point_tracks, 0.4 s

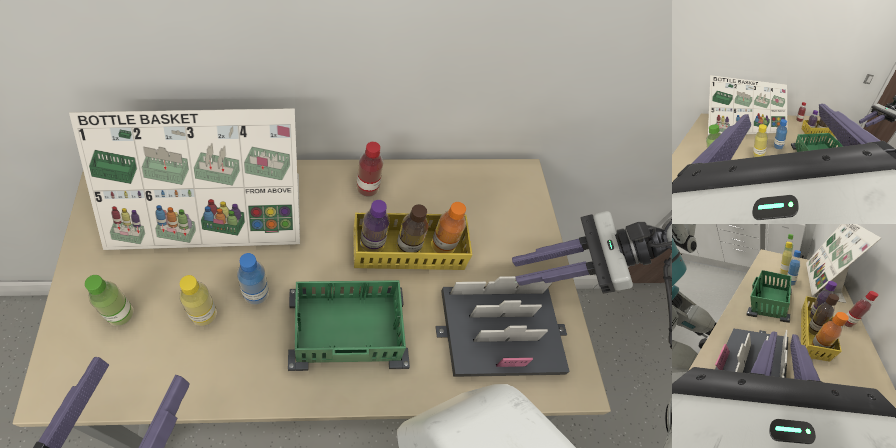R 340 84 964, -86 26 45, -2 -88 48, 26. L -263 203 696, 30 -77 56, 92 7 -39, 128. Base. Camera 1812, 3 -52 -85
0: (591.5, 253.6, 0.910)
1: (523.4, 281.0, 0.952)
2: (518.7, 257.7, 0.975)
10: (84.1, 471.0, 0.629)
11: (180.4, 387.4, 0.667)
12: (94.0, 366.8, 0.725)
base: (0.000, 0.000, 0.000)

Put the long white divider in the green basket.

0: (584.1, 251.8, 0.943)
1: (521.0, 281.6, 0.991)
2: (516.0, 259.6, 1.015)
10: (84.2, 470.9, 0.629)
11: (180.5, 387.4, 0.667)
12: (94.1, 366.8, 0.725)
